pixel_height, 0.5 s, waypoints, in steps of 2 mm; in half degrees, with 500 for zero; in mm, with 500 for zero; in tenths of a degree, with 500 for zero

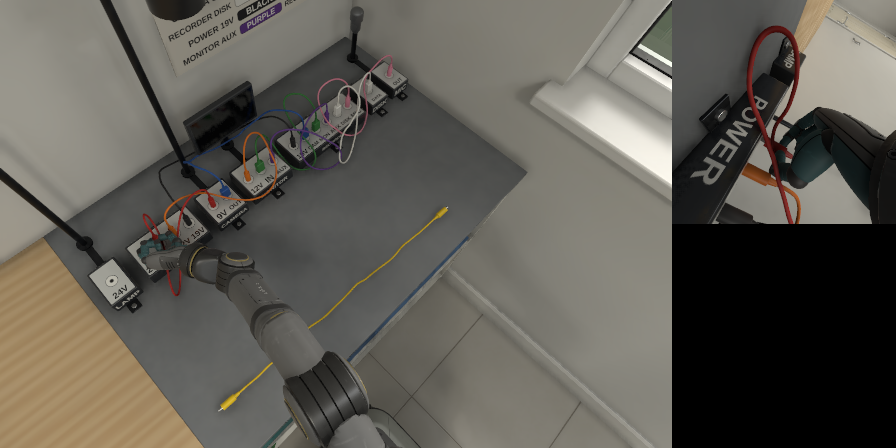R -329 791 353, -48 32 81, -87 -9 -48, 1, tips 14 28 91, 15 46 93, 5 38 53. Base. Camera 1655, 4 90 44, 100 -5 0

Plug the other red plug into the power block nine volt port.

R155239424500500500499t505525483i506477480m500500500 B500500500
